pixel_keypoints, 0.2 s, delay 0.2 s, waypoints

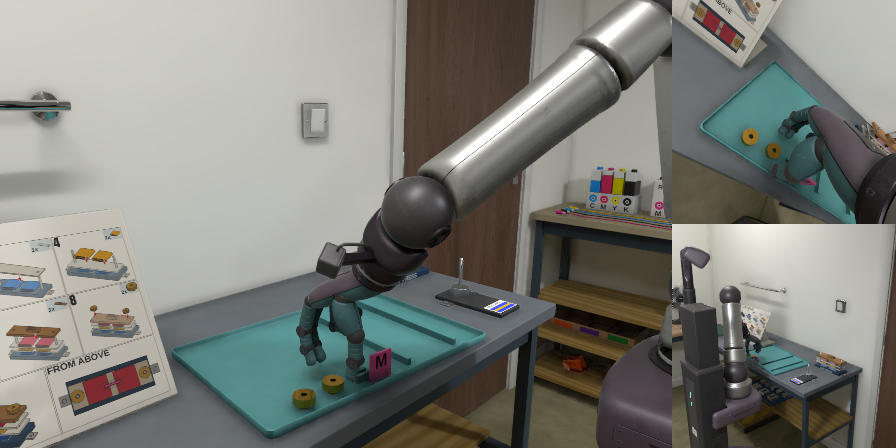R -4 175 667, 0 98 21, -70 -15 70, 48, tips 15 15 125, 24 78 126, 7 78 126, -10 40 66, -22 39 60. Base. Camera 355, 0 -98 -21

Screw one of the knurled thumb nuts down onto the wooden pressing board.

R496578505510724512481702497t501510499i499491499m500490499r500501500l500500500 B500500500
